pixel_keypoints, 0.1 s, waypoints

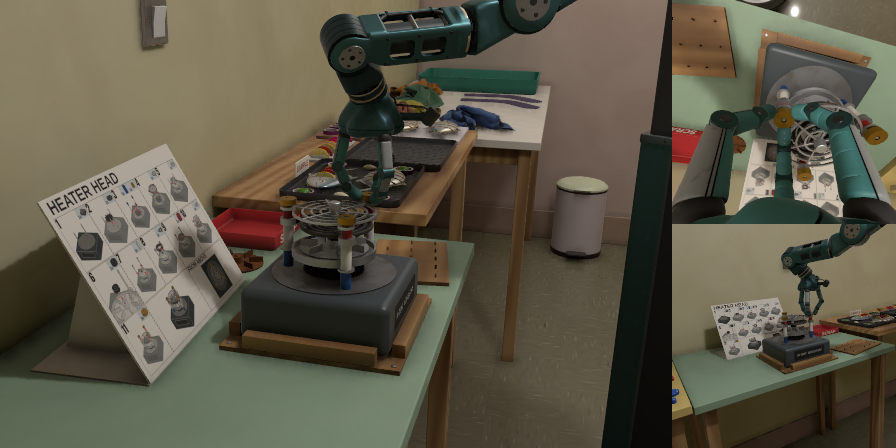R 53 -50 1209, 0 95 30, -55 25 -79, 21, tips 0 -20 152, 16 9 152, -16 9 152. Base. Camera 517, 1 -95 -30

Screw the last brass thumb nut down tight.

R534337500537446503528456496t500497500i502501500m497502500 B500500500
